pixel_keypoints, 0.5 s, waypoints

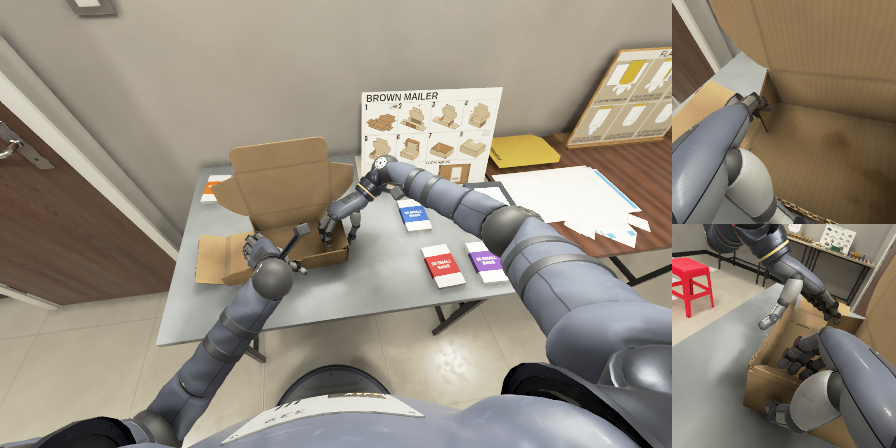R 12 47 679, -11 89 45, -94 5 -33, 40, tips 15 24 124, 21 78 126, 4 79 126, -13 77 121, -27 76 110. L -142 81 671, 24 24 94, 80 51 -33, 96, tips 15 36 106, 21 -129 108, 3 -130 108, -12 -131 104, -31 -125 83. Base. Head -6 54. Camera 628, 0 -59 -81

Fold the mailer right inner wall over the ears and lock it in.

R511460547508525495502525512t503534488i500480496m500490497r501495500l500498499 L423533506462561503432526505t501500500i485487485m514523508r500499500l500500500 B500500500 E501500
